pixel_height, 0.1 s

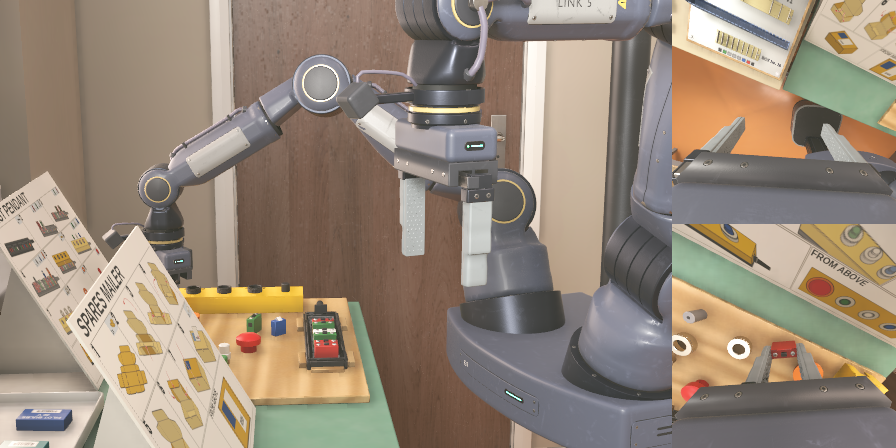R -288 481 1573, 0 100 0, -57 0 82, 35. L 95 205 852, 0 100 0, -36 0 93, 110. Base. Camera 523, 0 20 98, 100 0 0

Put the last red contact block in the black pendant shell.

R166314044500500500490 L441255317500500500500 B500500500
